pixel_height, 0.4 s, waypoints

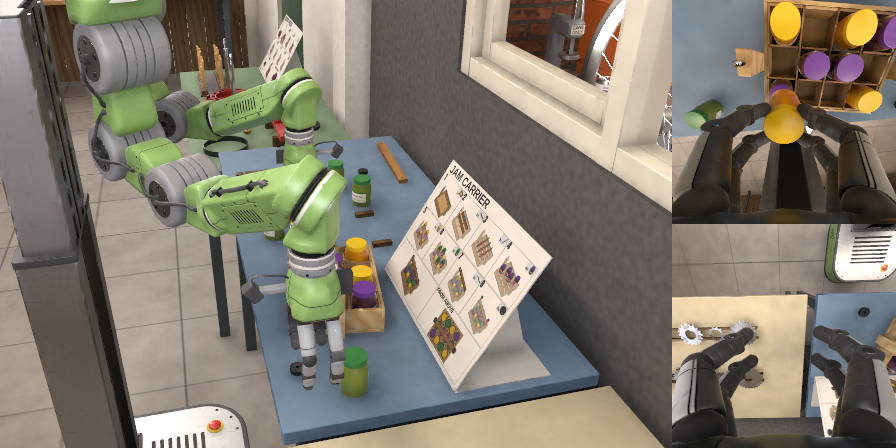R -33 601 710, 0 100 0, -24 0 97, 66, tips 18 -41 147, 18 41 147, -18 41 147, -18 -41 147. L -79 651 1268, -1 100 1, 11 1 -99, 27, tips 19 21 146, 18 -22 146, -18 -21 146, -18 21 146. Base. Camera 841, 0 48 88, 100 1 0

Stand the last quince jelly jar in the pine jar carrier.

R314356240500500500499t500500500i500500500m500500500r500500500 L302220177499504500485t500487496i500519493m500519493r500483494 B500500500
